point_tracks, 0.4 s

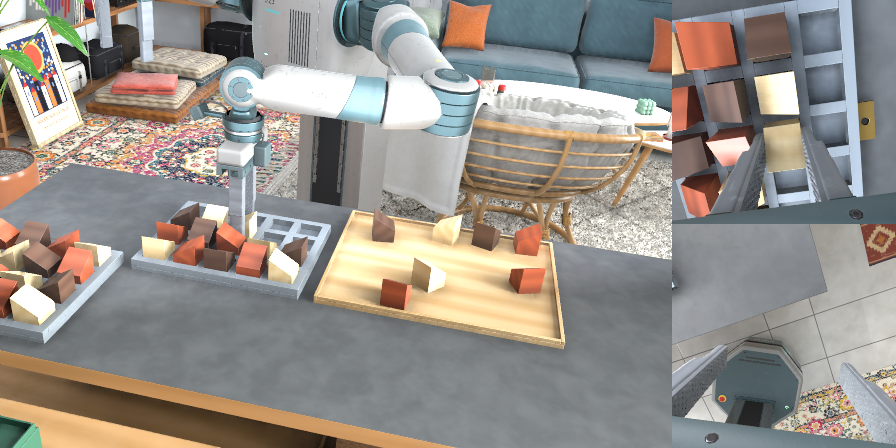R -433 -362 1391, -7 88 47, -77 -35 54, 128. L -168 -1 1213, -7 88 47, 22 -45 87, 39. Base. Camera 620, 7 -88 -47
0: (120.4, -13.4, 1.334)
1: (147.2, 55.1, 1.351)
2: (104.1, 40.1, 1.431)
10: (242.0, 160.7, 1.156)
11: (246.9, 215.1, 1.238)
12: (235.7, 229.7, 1.187)
base: (0.000, 0.000, 0.000)

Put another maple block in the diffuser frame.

0: (120.3, -13.4, 1.334)
1: (147.1, 55.1, 1.351)
2: (104.0, 40.1, 1.431)
10: (241.8, 162.5, 1.158)
11: (245.6, 218.2, 1.234)
12: (236.7, 229.9, 1.194)
base: (0.000, 0.000, -0.001)
